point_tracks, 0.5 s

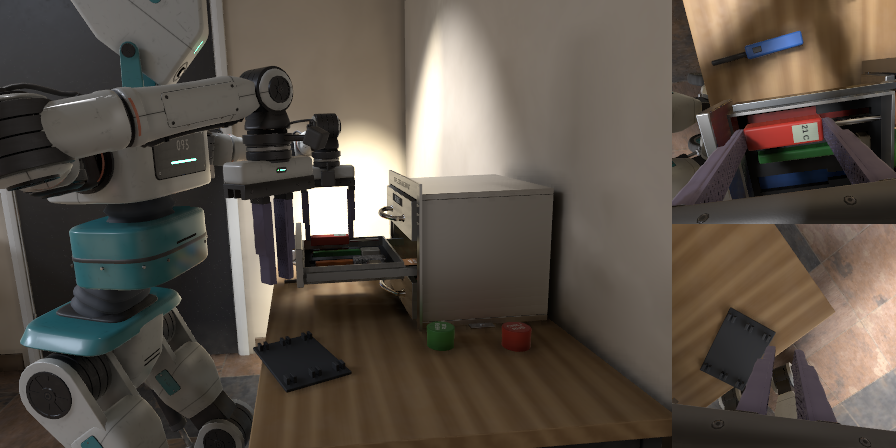R -86 72 717, 4 98 20, -67 17 -72, 22. L -16 24 1201, 4 98 20, 100 -5 7, 94. Base. Camera 417, -4 -98 -20
0: (270.6, 190.7, 0.694)
1: (286.9, 268.2, 0.733)
2: (265.3, 275.3, 0.702)
10: (326.5, 184.2, 1.177)
11: (351.5, 231.5, 1.205)
12: (305.3, 234.0, 1.197)
base: (0.000, 0.000, 0.000)

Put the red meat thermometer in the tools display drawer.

0: (270.6, 190.5, 0.694)
1: (286.9, 268.0, 0.733)
2: (265.3, 275.1, 0.702)
10: (326.2, 188.4, 1.178)
11: (349.3, 235.6, 1.206)
12: (307.1, 237.9, 1.198)
